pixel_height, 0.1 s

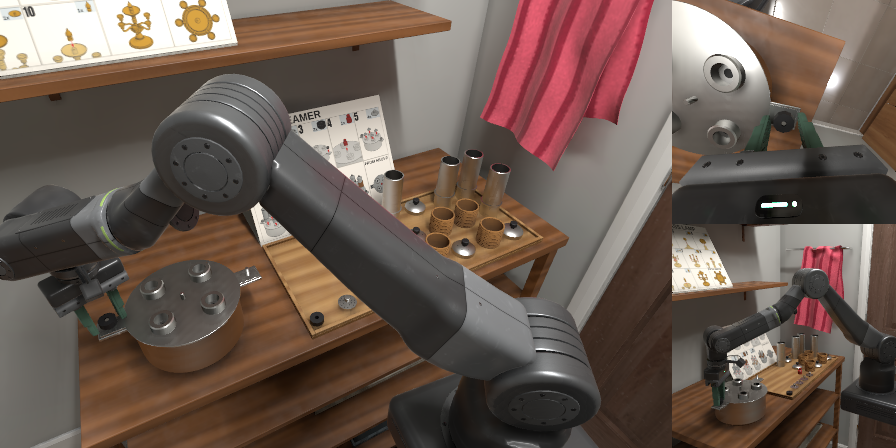R -404 581 456, 0 100 0, -68 0 -74, 38. Base. Camera 703, 0 63 78, 100 1 0

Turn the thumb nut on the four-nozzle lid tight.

R106318122500470500500 B500500500
